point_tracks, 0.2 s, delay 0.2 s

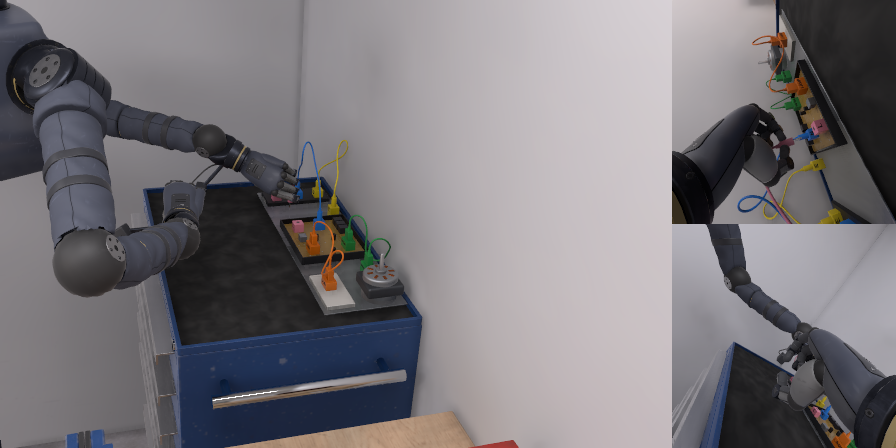R -317 -23 1605, -13 26 96, -5 -96 26, 8, tips 18 30 106, 18 64 108, 6 44 74, -10 40 66, -21 39 59. L -90 -62 1781, 67 32 67, -56 -38 74, 0, tips 18 -35 106, 19 -55 108, 6 -45 63, -10 -43 55, -22 -42 51. Base. Camera 841, 6 -89 -45
0: (172.3, 193.2, 1.490)
1: (176.2, 218.1, 1.601)
2: (176.3, 204.5, 1.609)
3: (0.018, 0.030, 0.106)
4: (0.018, 0.064, 0.108)
5: (0.006, 0.044, 0.074)
6: (-0.010, 0.040, 0.066)
7: (-0.021, 0.039, 0.059)
10: (254.5, 175.3, 1.700)
11: (291.9, 193.2, 1.788)
12: (296.7, 196.4, 1.774)
13: (0.018, -0.035, 0.106)
14: (0.019, -0.055, 0.108)
15: (0.006, -0.045, 0.063)
16: (-0.010, -0.043, 0.055)
17: (-0.022, -0.042, 0.051)
base: (0.000, 0.000, 0.000)

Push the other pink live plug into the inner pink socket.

0: (172.3, 193.3, 1.490)
1: (176.2, 218.1, 1.601)
2: (176.3, 204.4, 1.609)
10: (260.0, 189.0, 1.704)
11: (299.1, 203.2, 1.791)
12: (303.9, 206.6, 1.776)
13: (0.019, -0.048, 0.098)
14: (0.021, -0.042, 0.099)
15: (0.006, -0.046, 0.062)
16: (-0.011, -0.044, 0.055)
17: (-0.021, -0.042, 0.051)
